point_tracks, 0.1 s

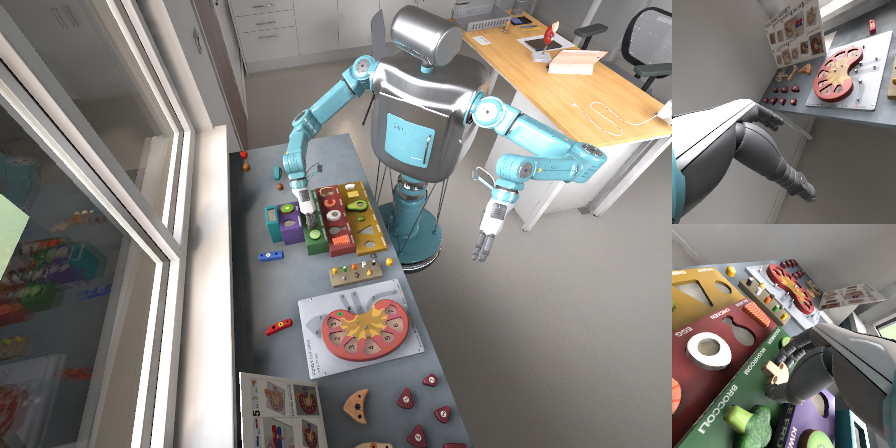R -93 -15 1214, 4 61 79, 25 76 -60, 35, tips 15 19 125, 24 69 125, 6 69 125. L 413 48 940, 3 61 79, 37 -74 56, 96, tips 15 12 123, 21 -106 124, 4 -106 125. Base. Camera 1032, -4 -61 -79
0: (306.5, 197.1, 1.119)
1: (308.5, 213.4, 1.230)
2: (311.4, 224.5, 1.198)
3: (0.015, 0.019, 0.125)
4: (0.024, 0.069, 0.125)
5: (0.006, 0.069, 0.125)
10: (493.5, 213.3, 0.845)
11: (481.3, 224.7, 0.972)
12: (476.4, 256.0, 0.908)
13: (0.015, 0.012, 0.123)
14: (0.021, -0.106, 0.124)
15: (0.004, -0.106, 0.125)
base: (0.000, 0.000, 0.000)

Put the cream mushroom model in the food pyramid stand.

0: (306.5, 197.5, 1.121)
1: (308.9, 215.2, 1.227)
2: (311.1, 223.3, 1.204)
3: (0.015, 0.023, 0.124)
4: (0.024, 0.067, 0.125)
5: (0.006, 0.067, 0.125)
10: (493.4, 213.4, 0.845)
11: (481.2, 224.8, 0.973)
12: (476.3, 256.0, 0.908)
